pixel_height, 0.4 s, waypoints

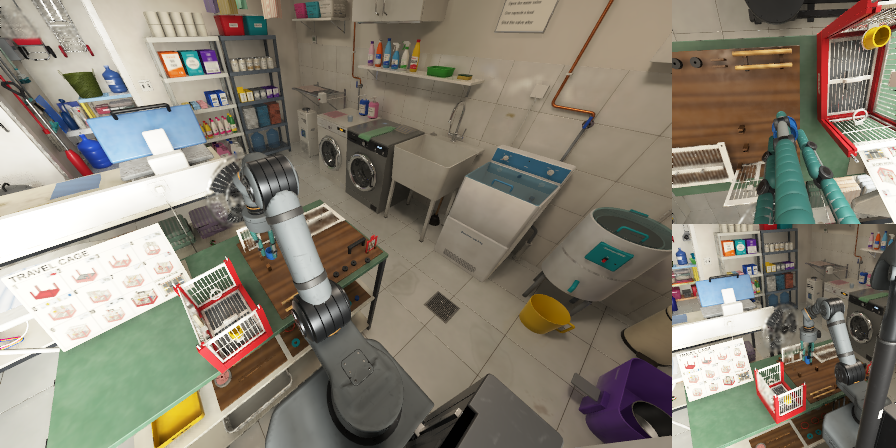R -244 628 559, 0 100 0, -22 0 -97, 36. Base. Camera 848, 0 66 75, 100 0 0

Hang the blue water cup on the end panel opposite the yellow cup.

R227253271500507500465
